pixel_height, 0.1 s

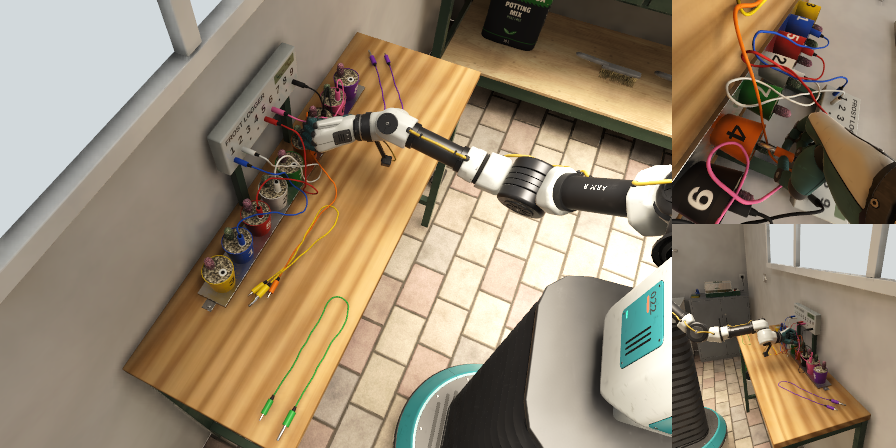R -79 950 822, -67 30 68, -72 -2 -69, 2, tips 16 34 107, 18 56 109, 6 46 62, -10 43 56, -22 42 50. Base. Camera 1064, -1 86 51, 100 1 0

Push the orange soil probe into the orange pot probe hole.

R305129105501501499498t503513494i503487492m500500500r500500500l500500500 B500500500
